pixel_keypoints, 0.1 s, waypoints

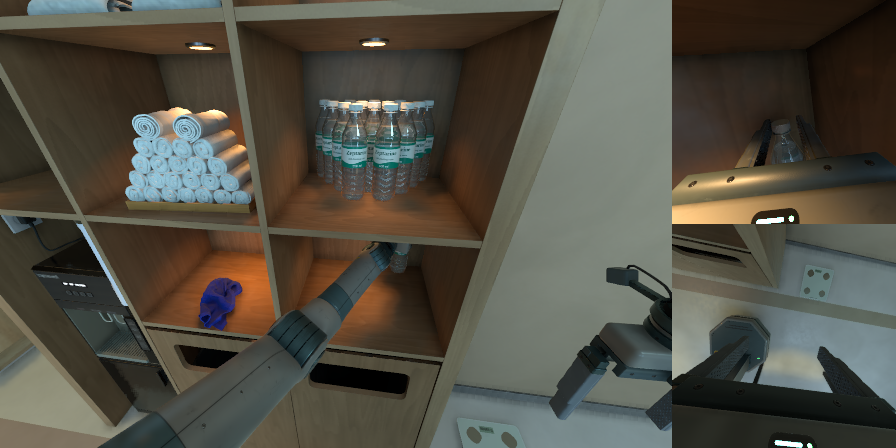R 413 285 381, 0 88 48, 99 5 -9, 128. L 252 -15 907, 54 -43 72, 84 28 -46, 46. Base. Head 6 29. Camera 1508, 0 -88 -48

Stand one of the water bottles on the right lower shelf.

R818707499718770499823787500 L552522473576502472556494479 B500500500 E497498
